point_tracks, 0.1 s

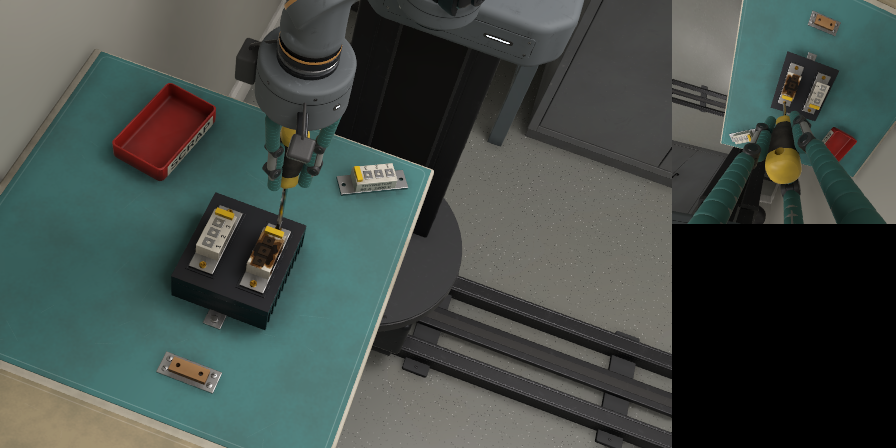R -56 -63 1090, -14 54 83, -74 50 -45, 28. Base. Camera 1915, 14 -54 -83
0: (298.8, 105.1, 0.990)
1: (303.4, 160.5, 1.101)
2: (272.3, 180.0, 1.079)
base: (0.000, 0.000, 0.000)

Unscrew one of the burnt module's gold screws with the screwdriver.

0: (296.9, 106.0, 0.992)
1: (293.2, 158.6, 1.103)
2: (280.2, 183.0, 1.081)
